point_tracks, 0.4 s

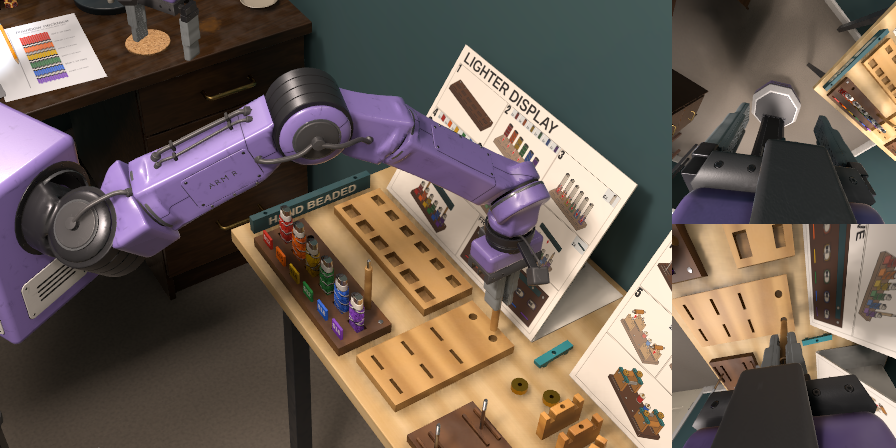R 243 108 1497, 1 72 69, 86 -36 36, 11. L -275 -295 1615, 0 72 69, 86 35 -37, 94. Base. Camera 1225, 0 -72 -69
0: (506.8, 238.5, 1.413)
1: (489.5, 299.6, 1.491)
2: (506.1, 291.7, 1.502)
10: (155.2, -26.9, 1.532)
11: (193.0, 50.1, 1.594)
12: (136.7, 29.8, 1.636)
base: (0.000, 0.000, 0.000)

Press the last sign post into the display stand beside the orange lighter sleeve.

0: (461.8, 189.6, 1.415)
1: (449.6, 252.0, 1.495)
2: (460.6, 247.1, 1.502)
10: (154.7, -27.1, 1.532)
11: (192.6, 49.9, 1.594)
12: (136.2, 29.7, 1.636)
